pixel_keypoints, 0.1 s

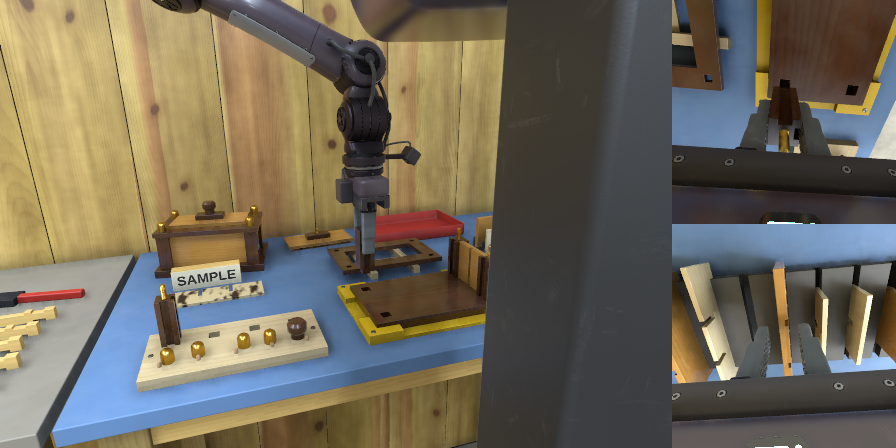R 453 -9 837, 3 96 29, 26 27 -93, 28. L 49 33 722, 3 96 29, 26 27 -93, 26. Base. Camera 351, -4 -96 -29

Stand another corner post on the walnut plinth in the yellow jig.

R732414506716498506734508506 L527440505530546522526539489 B500500500
